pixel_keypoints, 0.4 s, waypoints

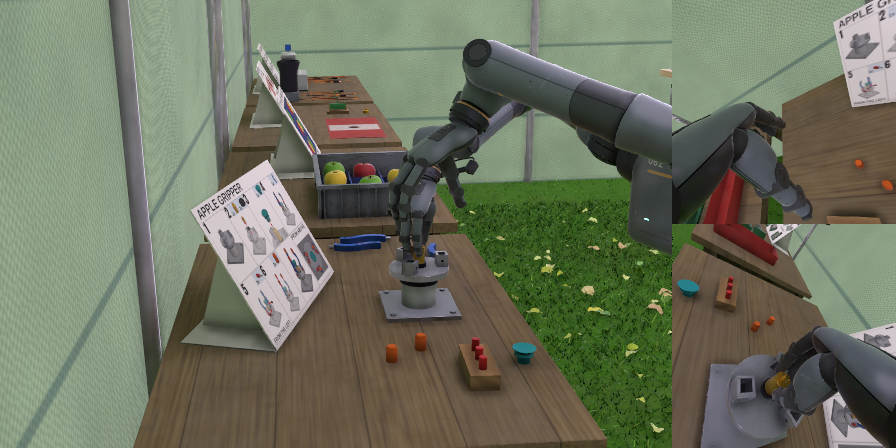R 167 46 1641, 2 96 26, -51 24 -83, 16, tips 14 29 123, 25 63 125, 6 61 125, -14 43 56. L 147 -30 1294, 2 96 29, 92 -13 36, 96, tips 17 13 122, 29 -106 123, 6 -107 125, -18 -107 121. Base. Camera 1510, -2 -96 -29

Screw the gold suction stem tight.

R582447499586528501576536498t500496500i501504500m500506500r500500500 L591359500 B500500500
